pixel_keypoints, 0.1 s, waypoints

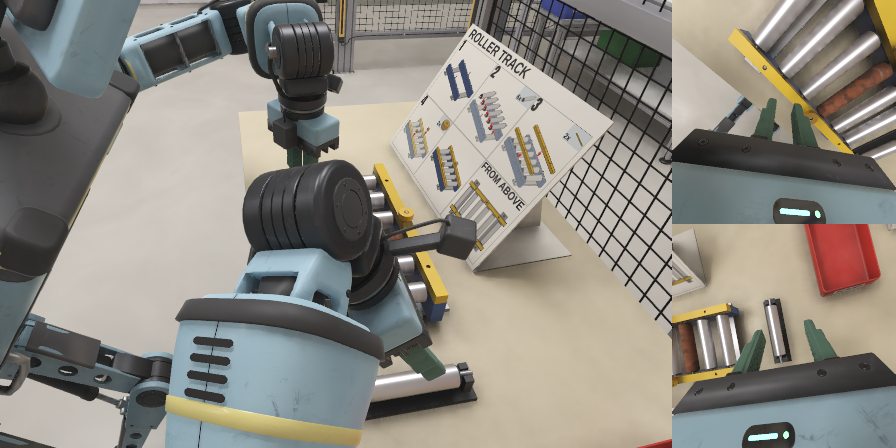R 83 115 467, 49 59 64, 20 64 -74, 55. L -54 -74 764, -5 76 65, 71 49 -52, 22. Base. Camera 564, 4 -76 -65

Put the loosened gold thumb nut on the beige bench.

R528577500570627500595720500 L467334491476446487459424496 B500500500
